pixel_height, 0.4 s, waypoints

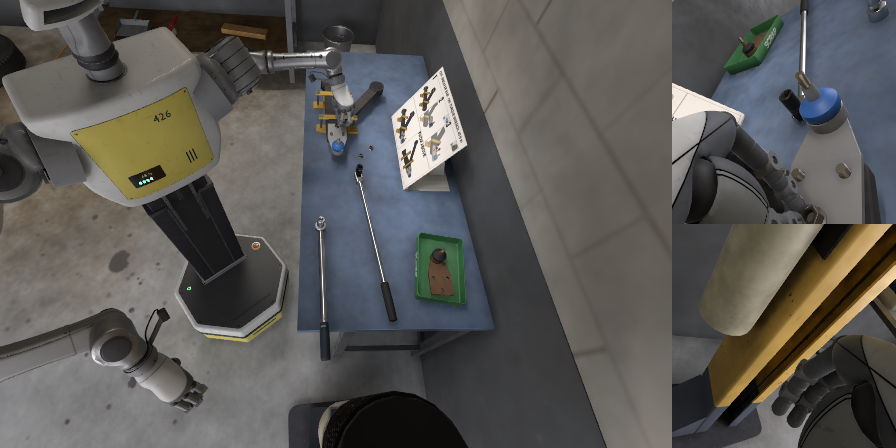R -293 879 52, 0 100 0, 76 0 -65, 43, tips 14 21 134, 25 81 135, 7 80 136, -11 81 131. L 81 917 1010, 3 100 1, -56 1 83, 1, tips 18 -45 133, 25 -58 136, 6 -67 134, -11 -44 66. Base. Camera 1025, 6 87 50, 100 -7 0

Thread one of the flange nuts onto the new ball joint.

R189380145500500500501t500499500m500500500r500500500 L337123099501604503499t500495499i499505498m500500500r500500501 B500499500
